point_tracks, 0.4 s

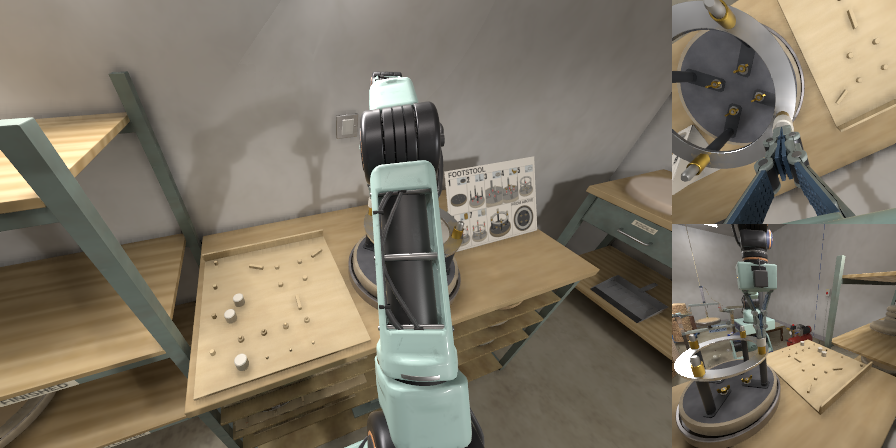R 114 -96 775, 0 78 63, -100 6 -8, 0. Base. Camera 680, 0 -79 -61
0: (377.2, 152.7, 0.700)
1: (376.3, 190.6, 0.776)
2: (369.8, 191.0, 0.775)
base: (0.000, 0.000, 0.000)

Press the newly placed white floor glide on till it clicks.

0: (366.4, 146.5, 0.673)
1: (374.4, 186.1, 0.750)
2: (351.8, 187.2, 0.745)
